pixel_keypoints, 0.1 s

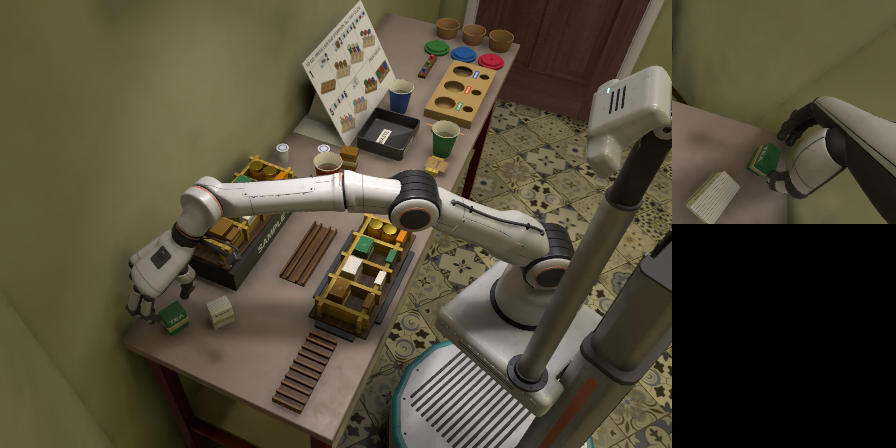R -377 179 1297, -12 56 82, -75 49 -45, 60, tips 21 26 177, 34 107 178, 9 107 178, -14 57 94, -30 55 85. Base. Camera 1188, 1 -67 -75

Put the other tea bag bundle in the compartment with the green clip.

R328586509348609507320636510t500501500i500499500m500500500r500500500l501500500 B500500500
